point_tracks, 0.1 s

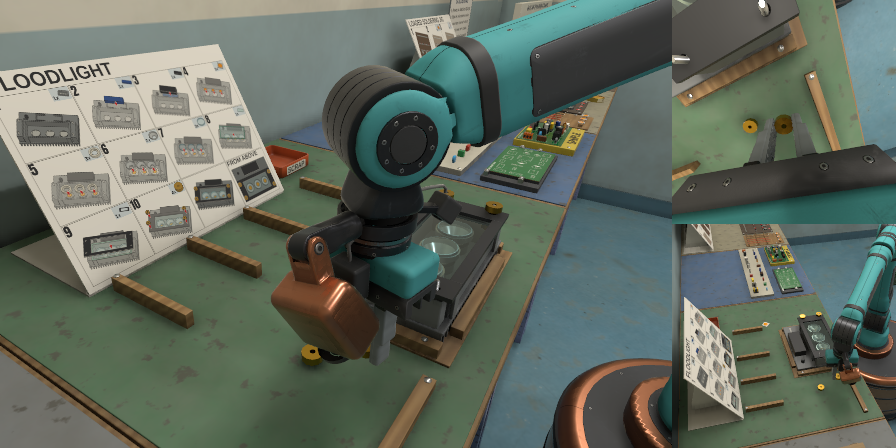R 31 120 477, -3 88 47, 73 34 -59, 23. Camera 388, 4 -88 -47
0: (374.0, 239.0, 0.421)
1: (350.0, 331.4, 0.490)
2: (382.3, 352.0, 0.464)

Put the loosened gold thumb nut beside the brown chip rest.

0: (371.5, 267.9, 0.435)
1: (358.3, 357.8, 0.499)
2: (368.2, 370.5, 0.483)
